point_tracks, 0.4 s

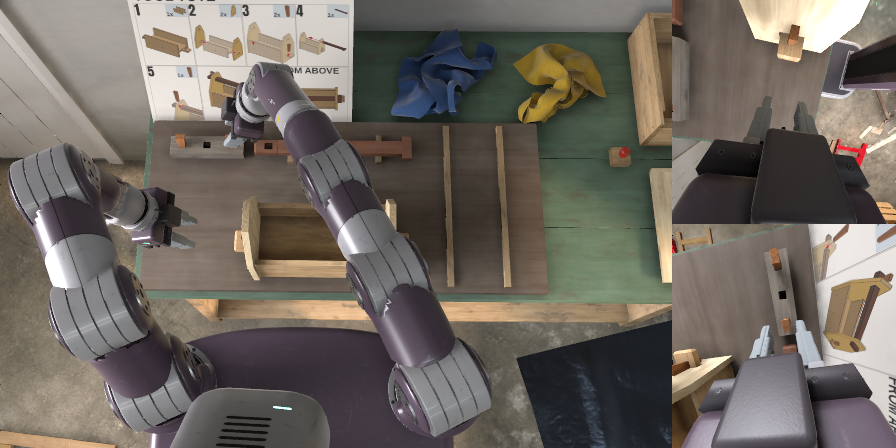R -200 -178 1392, -41 26 87, 1 -96 29, 34. L -276 16 1325, 42 27 87, -2 96 -29, 34. Base. Camera 2192, -1 -29 -96
0: (251.1, 106.6, 1.287)
1: (231.3, 144.2, 1.384)
2: (232.6, 118.7, 1.399)
10: (143.8, 213.1, 1.220)
11: (184.7, 245.6, 1.317)
12: (186.9, 217.7, 1.332)
base: (0.000, 0.000, 0.000)

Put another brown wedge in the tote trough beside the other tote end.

0: (252.0, 107.8, 1.292)
1: (232.0, 145.0, 1.389)
2: (233.4, 119.5, 1.404)
10: (144.1, 213.2, 1.220)
11: (184.9, 245.7, 1.317)
12: (187.2, 217.8, 1.332)
